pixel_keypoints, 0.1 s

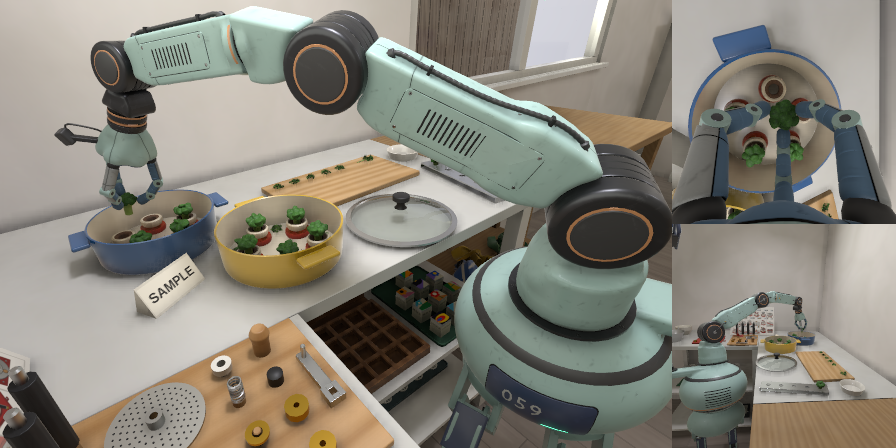R -407 -54 710, -32 77 55, 15 -53 83, 34, tips 0 -26 146, 21 12 146, -22 11 147. Base. Camera 395, -4 -87 -48

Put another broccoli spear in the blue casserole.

R280379491273468499285454482t500506498i495496498m505495498 B500500500
